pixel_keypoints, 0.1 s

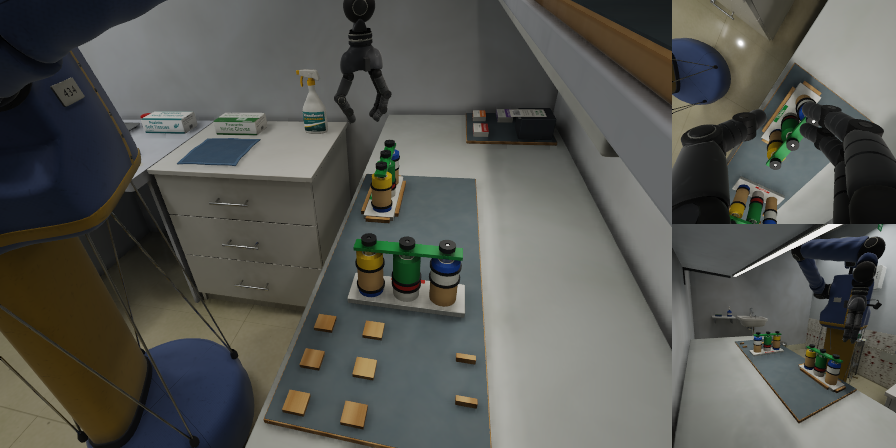R 76 -305 1084, 8 83 56, 96 -22 19, 45, tips 0 -35 177, 15 33 178, -15 33 178. Camera 600, -8 -82 -56

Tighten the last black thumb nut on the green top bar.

done
